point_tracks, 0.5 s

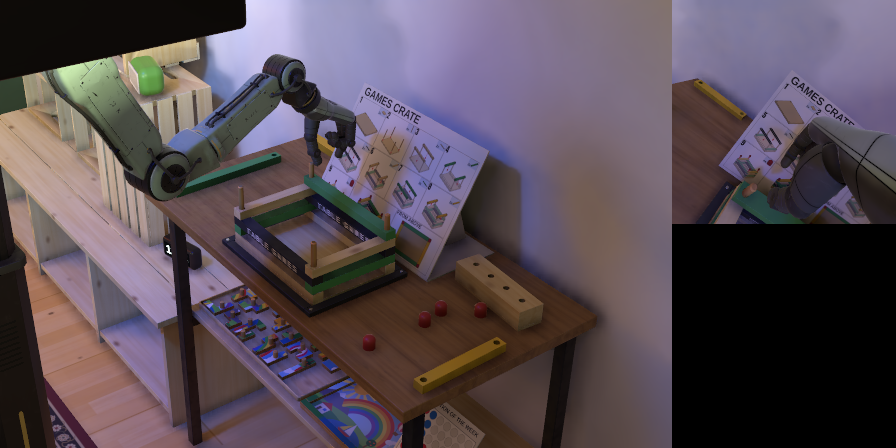R -17 -154 2392, 0 85 52, 81 -30 50, 21, tips 20 28 149, 20 84 150, 8 53 89, -13 49 79. Base. Camera 1289, 0 -85 -52
0: (327.2, 103.6, 2.330)
1: (319.9, 155.8, 2.382)
2: (335.0, 150.8, 2.402)
3: (0.020, 0.028, 0.149)
4: (0.020, 0.084, 0.150)
5: (0.008, 0.053, 0.089)
6: (-0.013, 0.049, 0.079)
base: (0.000, 0.000, 0.000)

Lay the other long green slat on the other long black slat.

0: (317.6, 92.1, 2.335)
1: (312.6, 144.7, 2.386)
2: (324.5, 139.7, 2.407)
3: (0.019, 0.031, 0.149)
4: (0.020, 0.083, 0.150)
5: (0.008, 0.053, 0.090)
6: (-0.013, 0.049, 0.080)
